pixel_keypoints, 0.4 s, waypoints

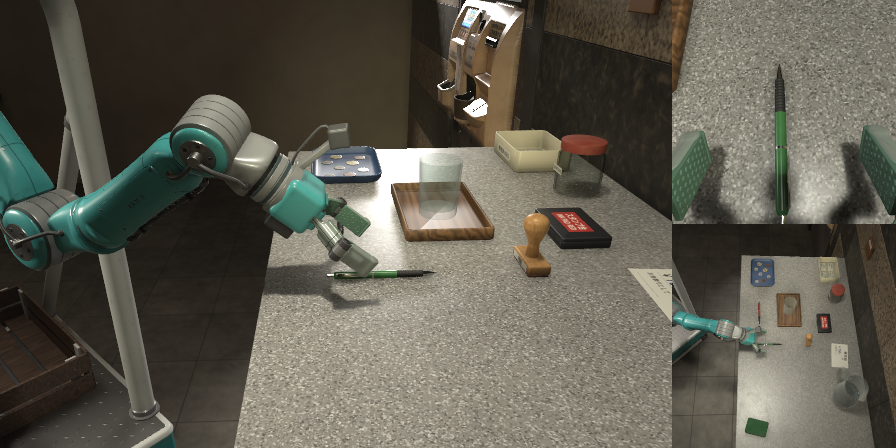R 41 30 692, 78 56 28, 2 42 -91, 96. Camera 360, -2 -91 -41

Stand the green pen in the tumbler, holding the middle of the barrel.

R459477519531542479534571563
